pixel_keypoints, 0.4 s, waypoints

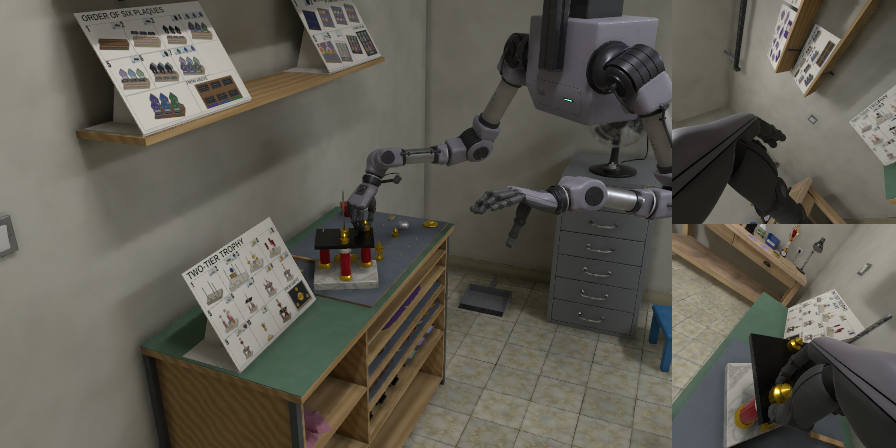R 96 7 2053, 4 92 39, -64 33 -69, 22, tips 15 27 125, 22 65 126, 5 64 126, -11 40 66, -27 38 60. L 353 3 1389, -68 73 2, 71 65 27, 96, tips 15 12 123, 26 -105 124, 5 -106 125, -16 -106 122, -40 -102 103. Base. Camera 975, -4 -92 -38

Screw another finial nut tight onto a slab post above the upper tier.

R527451500532501492524503506t503532487i499485494m500487493r500500496l500500497 L692442499672526499639475499 B500500500
